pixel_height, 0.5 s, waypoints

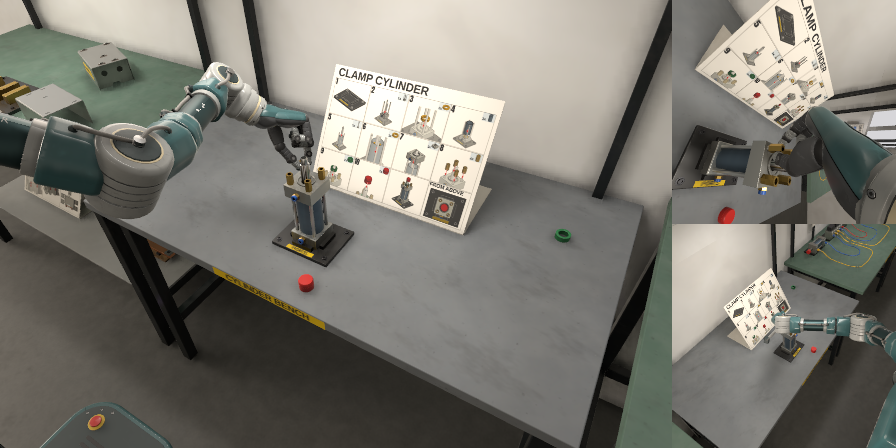R -101 573 826, 33 87 -36, 79 -4 61, 2, tips 15 35 124, 16 58 126, 7 45 62, -10 43 56, -22 42 51. Base. Camera 771, -4 67 74, 100 6 0

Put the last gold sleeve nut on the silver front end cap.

R302160196500561501499t501510497i502489496r500499500l500500500 B500500500
